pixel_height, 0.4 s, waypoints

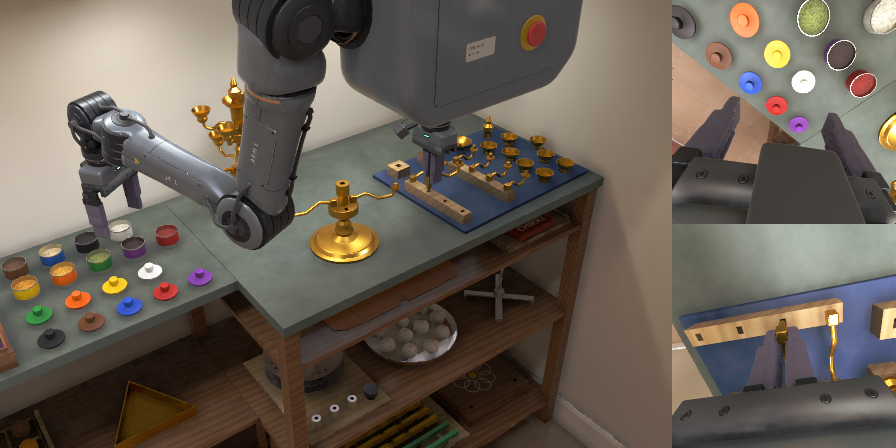R 191 827 1419, -1 100 -3, -59 1 81, 11. L -435 728 1134, 0 100 0, 36 0 93, 94. Base. Camera 898, -2 56 83, 100 3 0

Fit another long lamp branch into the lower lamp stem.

R426151143500533499489 L118215170
